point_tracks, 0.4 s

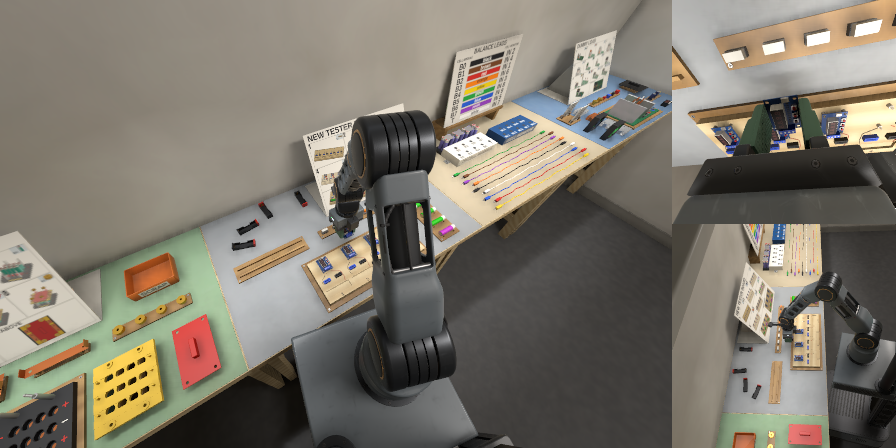R 31 18 839, -1 60 80, 86 -41 32, 36. Base. Head -19 53. Camera 746, 0 -61 -80
0: (345.9, 204.6, 0.743)
1: (337.1, 232.0, 0.830)
2: (351.3, 225.0, 0.847)
base: (0.000, 0.000, 0.000)
head: (-0.329, 0.921)

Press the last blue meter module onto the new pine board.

0: (377.9, 199.7, 0.755)
1: (367.3, 226.6, 0.843)
2: (378.3, 221.0, 0.857)
